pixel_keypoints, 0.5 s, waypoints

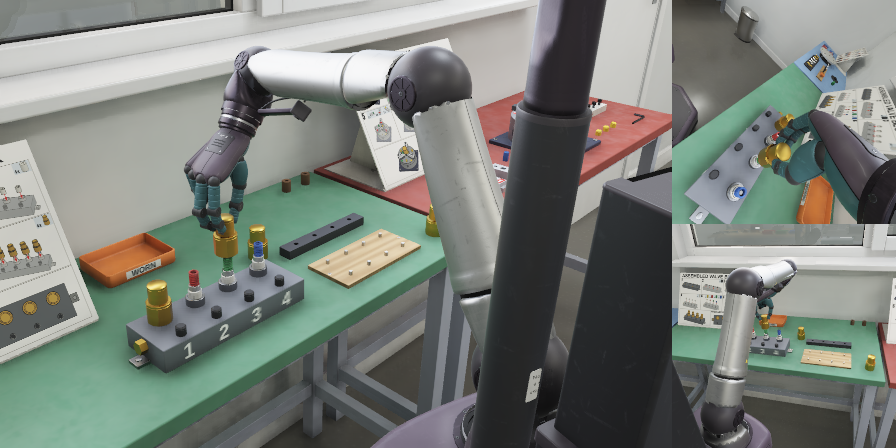R -172 -6 1088, -2 90 44, -54 36 -76, 21, tips 15 28 124, 24 64 125, 6 64 125, -10 43 56, -22 42 51. Base. Camera 644, 2 -90 -44

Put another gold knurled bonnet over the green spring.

R386414512395515507384524518t501517495i499492498m500491496r500500500l501499501 B500500500
